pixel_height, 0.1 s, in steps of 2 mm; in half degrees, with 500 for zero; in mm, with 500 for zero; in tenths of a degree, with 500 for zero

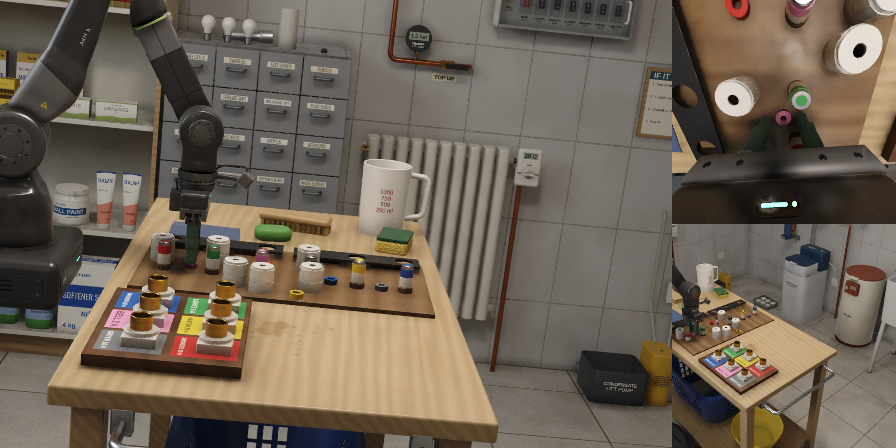R -199 562 1923, 0 100 0, 5 0 -100, 40. Base. Camera 1447, 3 24 97, 99 -10 0

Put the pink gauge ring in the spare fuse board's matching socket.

R190257438500500500500
